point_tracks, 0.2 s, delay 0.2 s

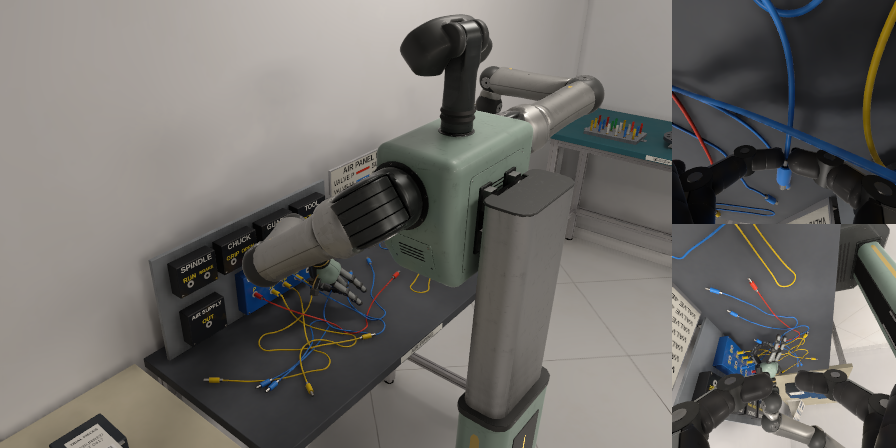R 351 -142 1820, -43 90 7, 64 35 -68, 16, tips 0 -18 129, 23 101 130, 0 16 131, -23 102 129. L -10 199 1808, 23 65 73, -91 -13 40, 2, tips 0 12 128, 23 -94 136, 0 -7 130, -23 -92 137. Base. Camera 1077, -2 -88 -47
0: (470.8, 138.7, 1.812)
1: (448.2, 173.6, 1.832)
2: (457.6, 177.2, 1.807)
3: (0.000, -0.018, 0.129)
4: (0.023, 0.101, 0.130)
5: (0.000, 0.016, 0.131)
6: (-0.023, 0.102, 0.129)
10: (322.0, 266.1, 1.721)
11: (328.5, 289.7, 1.813)
12: (335.1, 291.0, 1.804)
13: (0.000, 0.012, 0.128)
14: (0.023, -0.094, 0.136)
15: (0.000, -0.007, 0.130)
16: (-0.023, -0.092, 0.137)
base: (0.000, 0.000, 0.000)

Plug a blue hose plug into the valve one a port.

0: (471.2, 139.0, 1.814)
1: (448.6, 173.7, 1.834)
2: (458.0, 177.4, 1.809)
4: (0.023, 0.103, 0.129)
6: (-0.023, 0.102, 0.130)
10: (318.7, 243.1, 1.665)
11: (321.8, 269.1, 1.757)
12: (328.6, 269.4, 1.753)
13: (0.000, 0.005, 0.125)
14: (0.023, -0.090, 0.139)
15: (0.000, 0.004, 0.123)
16: (-0.023, -0.086, 0.141)
